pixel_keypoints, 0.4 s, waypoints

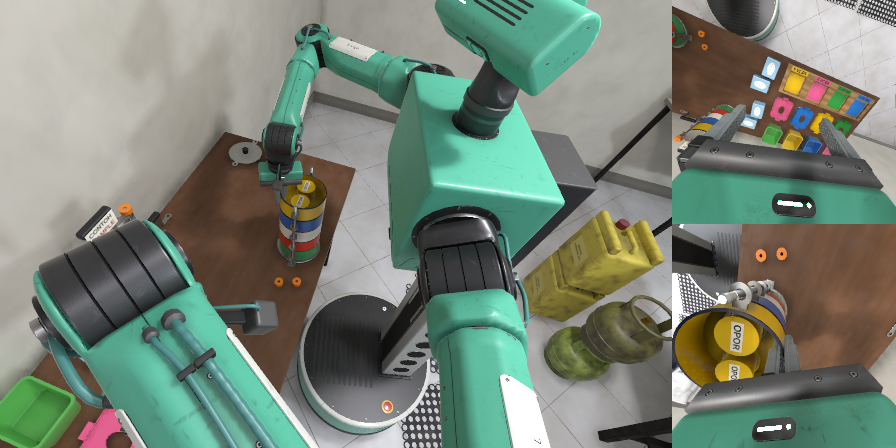R -159 -74 981, -13 62 78, -97 8 -22, 3. L -175 171 393, -14 62 77, -6 77 -63, 110. Base. Camera 1747, 13 -61 -78

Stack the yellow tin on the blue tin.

R444414502447461501442461503 L321661500327818500365640500 B500500500
